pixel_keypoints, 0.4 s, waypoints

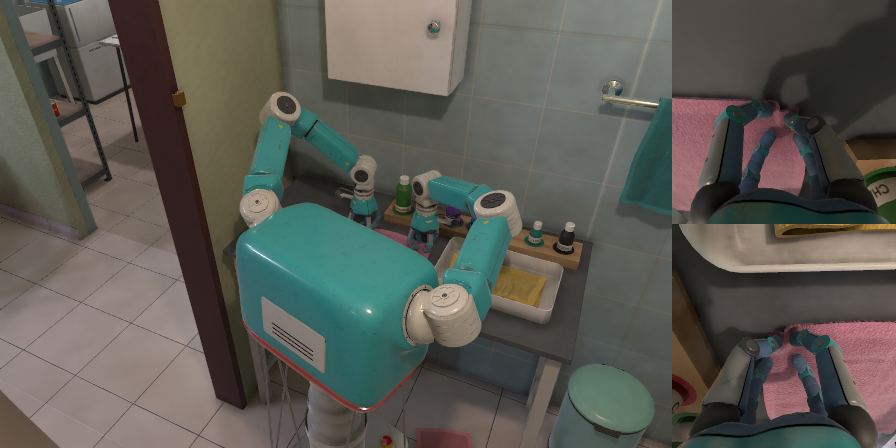R 264 65 1597, 4 81 58, -96 19 -20, 19, tips 0 -11 124, 17 0 125, 0 22 124, -27 0 123. L 89 14 1677, 4 80 59, -28 -56 78, 19, tips 0 9 125, 25 0 123, 0 -23 124, -24 0 123. Base. Camera 1020, -3 -81 -59

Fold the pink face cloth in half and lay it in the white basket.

R588482502591531501582533502t500507499i497500498m500499500r501500500 L527459502526503497528508506t500479487i474500487m500528485r526500487 B500500500
